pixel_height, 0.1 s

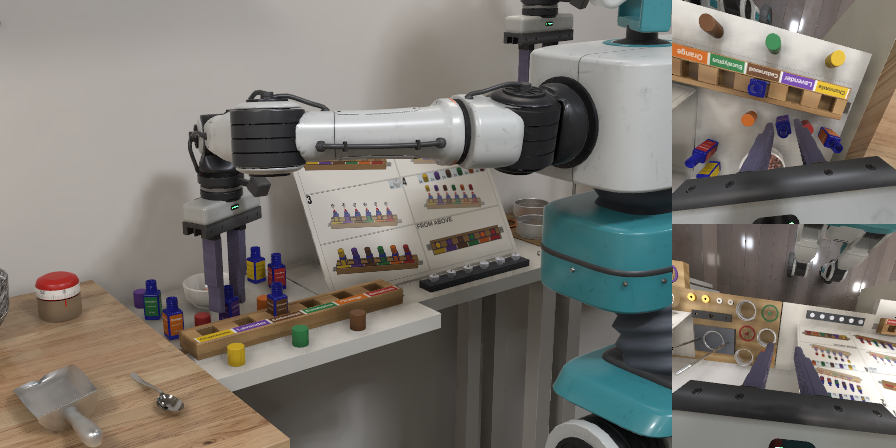R 363 292 1693, 0 100 0, -84 0 -55, 38. L -177 522 1336, 0 100 0, -56 0 -83, 38. Base. Camera 554, -1 29 96, 100 2 0

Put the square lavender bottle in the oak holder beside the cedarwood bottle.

R535106261 L226298032500500500462 B500500500
